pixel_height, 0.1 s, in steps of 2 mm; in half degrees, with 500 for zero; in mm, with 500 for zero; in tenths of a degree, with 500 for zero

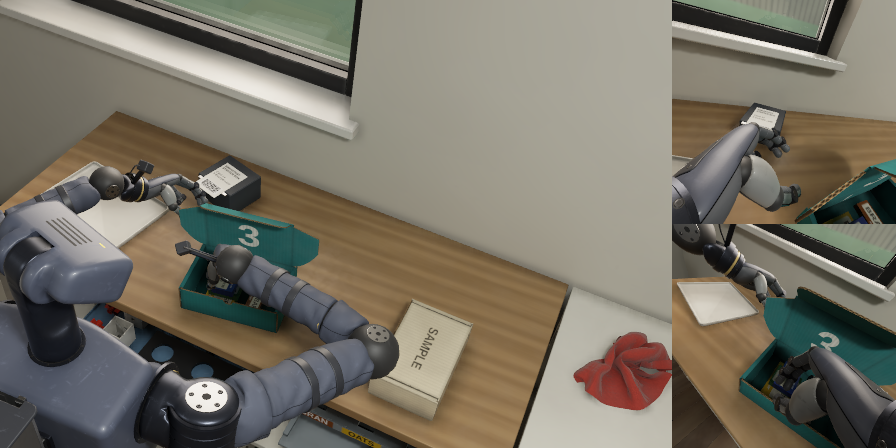R -164 1260 1089, -30 95 4, 10 0 99, 12, tips 15 35 123, 24 63 125, 6 61 124, -10 40 65, -21 39 59. L -226 1252 1300, 72 67 -19, -26 0 -97, 48, tips 15 -15 124, 24 -78 125, 6 -78 125, -10 -40 66, -21 -39 60. Base. Camera 2160, 6 70 71, 100 -8 0

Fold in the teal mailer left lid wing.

R199282442500518504488t501511496i499494498m500495498r500500497l500500497 L195210450500500500501t500499500i500500500m500500500r500500500l500500500 B500500500
